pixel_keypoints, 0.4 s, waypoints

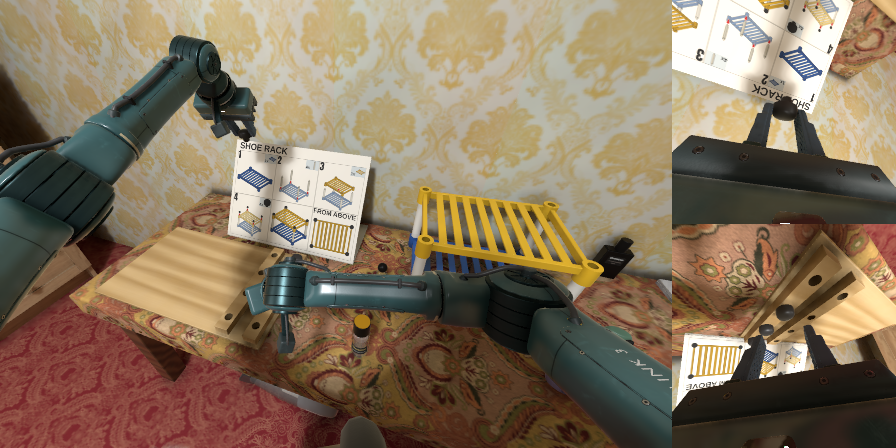R -129 146 577, -29 27 92, -89 27 -36, 52. L -221 -225 654, 6 23 97, -100 -5 7, 30. Base. Camera 562, 0 -80 -60

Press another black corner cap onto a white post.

R439604618449599595420615599 L385308500404359498412360501 B500500500
